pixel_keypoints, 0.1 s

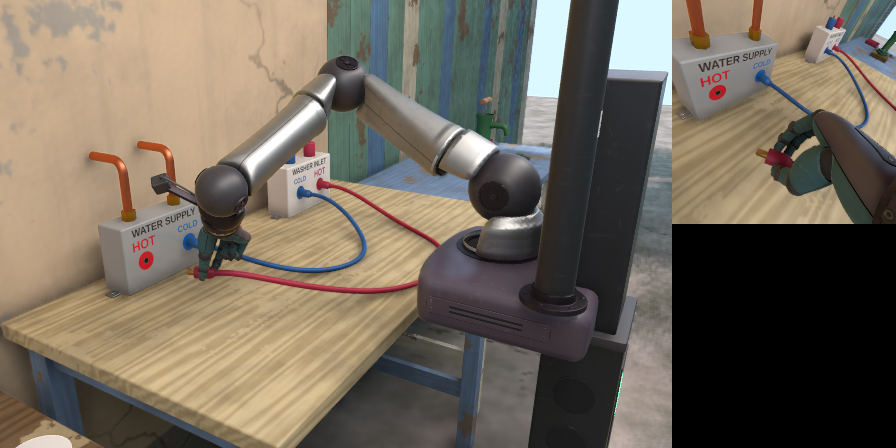R -232 82 1030, -33 86 40, 15 -37 92, 15, tips 15 33 124, 24 62 125, 6 63 125, -10 42 56, -22 41 51. Base. Camera 521, 0 -94 -34

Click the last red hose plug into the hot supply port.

R369476528354560544361553529t505536481i497482492m499482491r500500501l500500500 B500500500
